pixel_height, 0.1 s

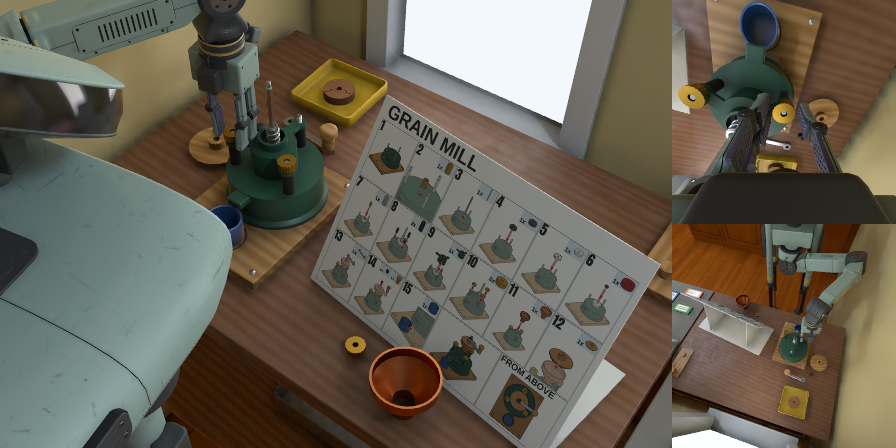R -162 858 1004, 0 100 0, -89 0 46, 36. Base. Camera 1004, 0 73 68, 100 1 0

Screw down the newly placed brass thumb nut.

R231127146500436500500 B500500500
